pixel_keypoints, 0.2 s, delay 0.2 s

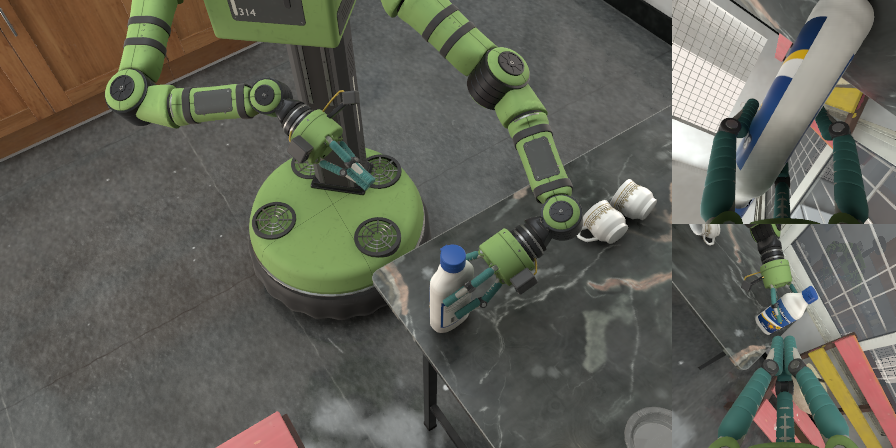R 53 -75 1121, 74 66 -16, 4 -28 -96, 2. L 191 125 1096, -80 59 12, 58 70 42, 67. Camera 1082, -12 -58 -81

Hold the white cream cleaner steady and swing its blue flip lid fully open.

R479369501529437499530432503 L665535496617618495595574498
